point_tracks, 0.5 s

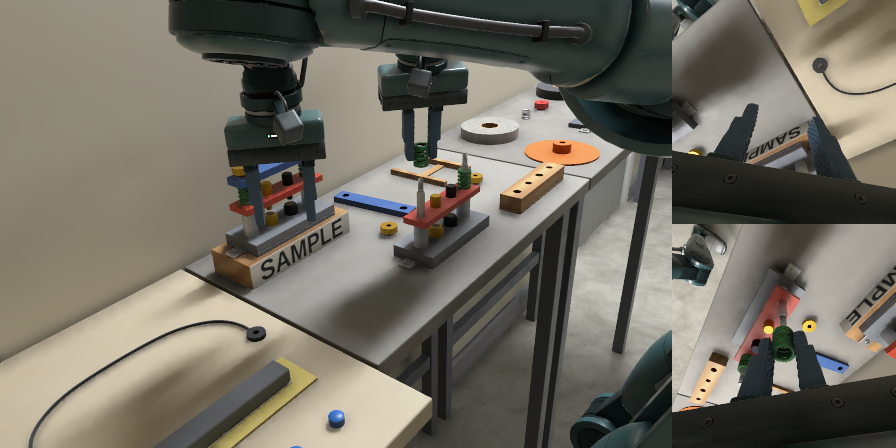R 119 -105 815, 7 81 58, -100 10 -2, 21. L -63 -14 715, 7 89 45, -100 9 -2, 51. Base. Camera 456, -7 -89 -45
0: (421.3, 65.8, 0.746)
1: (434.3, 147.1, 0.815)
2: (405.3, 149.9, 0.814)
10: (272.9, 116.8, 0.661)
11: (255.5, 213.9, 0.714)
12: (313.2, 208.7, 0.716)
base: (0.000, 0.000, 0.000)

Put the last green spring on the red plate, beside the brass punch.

0: (420.4, 76.1, 0.752)
1: (425.9, 156.7, 0.821)
2: (411.9, 158.1, 0.821)
10: (273.2, 116.6, 0.661)
11: (255.8, 213.7, 0.714)
12: (313.5, 208.5, 0.716)
